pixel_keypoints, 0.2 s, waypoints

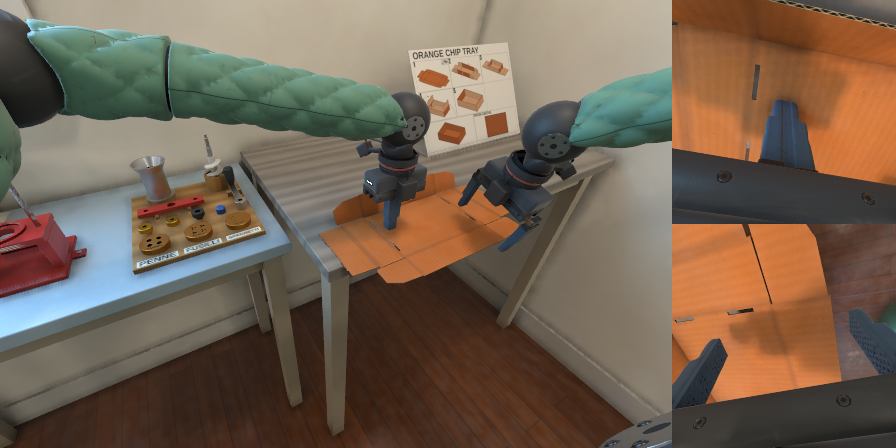R 295 -4 605, -13 62 78, 43 74 -51, 110. L 111 -3 626, 1 81 59, 90 -27 35, 0. Base. Camera 384, 0 -80 -60

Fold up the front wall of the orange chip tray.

R683441520624464515666538533 L559422509557498508549502508 B500500501
